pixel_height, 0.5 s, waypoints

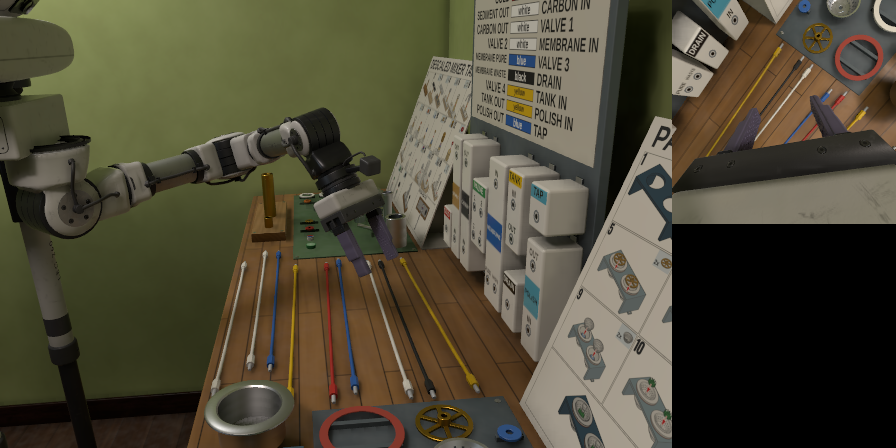R 50 334 827, 40 87 -30, -60 0 -80, 70. Base. Camera 505, -1 31 95, 100 4 0

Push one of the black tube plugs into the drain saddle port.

R411307119500569499450 B500500500
